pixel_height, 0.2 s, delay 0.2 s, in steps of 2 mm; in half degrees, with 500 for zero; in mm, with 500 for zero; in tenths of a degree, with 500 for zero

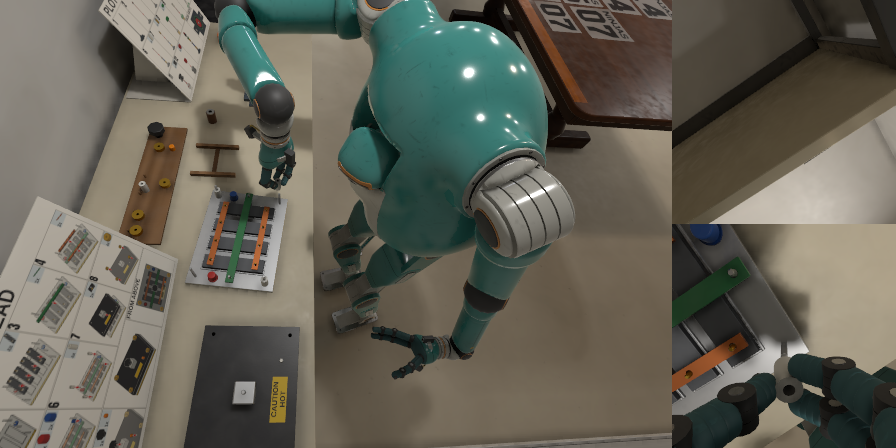R -63 674 494, -1 100 1, 55 0 84, 5, tips 0 -12 145, 12 11 146, -12 10 147. L 246 934 147, -98 -14 -11, 17 -58 -79, 126, tips 0 75 145, 12 -74 147, -12 -74 147. Base. Camera 1544, 10 86 49, 99 -12 0

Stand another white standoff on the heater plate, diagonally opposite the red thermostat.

R279184430500500499495t500508497i500495498m500494497 L385351305 B500500500
